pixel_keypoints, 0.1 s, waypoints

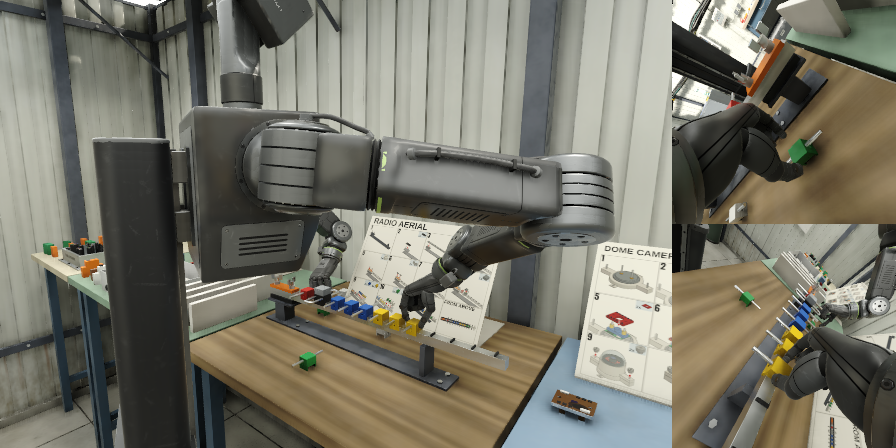R 171 207 821, -2 98 18, -76 -13 64, 6, tips 14 30 103, 12 60 104, 5 38 53, -8 36 47, -19 35 42. L -38 218 1136, 16 99 3, 65 -13 74, 26, tips 12 -12 105, 12 -66 105, 5 -36 62, -8 -34 55, -18 -33 50. Base. Camera 454, -1 -99 -17

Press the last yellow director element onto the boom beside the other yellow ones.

R582561500583645503575640498t506538474i509455475m500500500r500499500l500500500 L480550500492606503480613497t500500500i500500501m500500500r500499499l500500500 B500500500
